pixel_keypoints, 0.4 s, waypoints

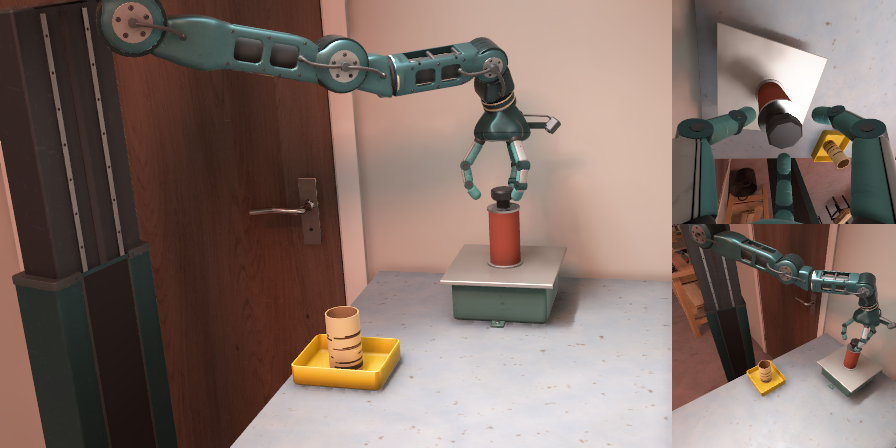R 300 -58 1759, 0 100 7, -58 6 -81, 74, tips 0 -46 152, 39 23 152, -39 22 152. Base. Camera 1570, -8 -96 -28

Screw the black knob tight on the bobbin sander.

R664341498674440499651441496t500499499i500500501m499501501 B500500500
